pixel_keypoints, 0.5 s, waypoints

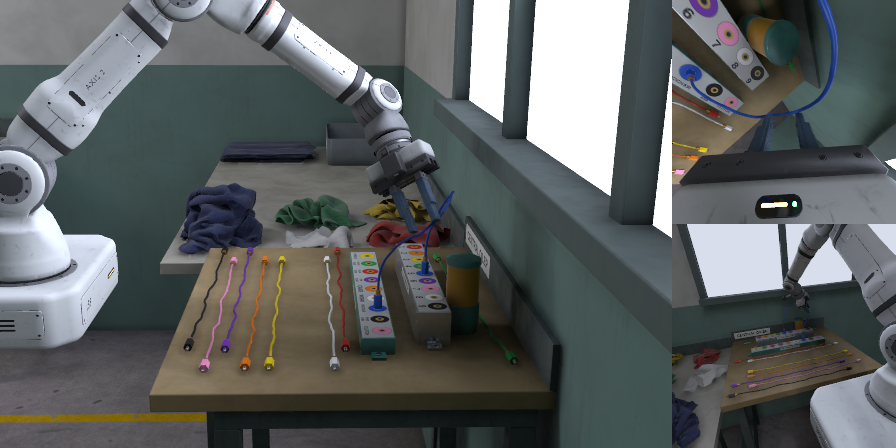R 142 -6 1337, 33 89 -31, 80 -43 -41, 32. Camera 1420, 0 -96 -27

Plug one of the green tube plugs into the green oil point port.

R589503441592617433623608457
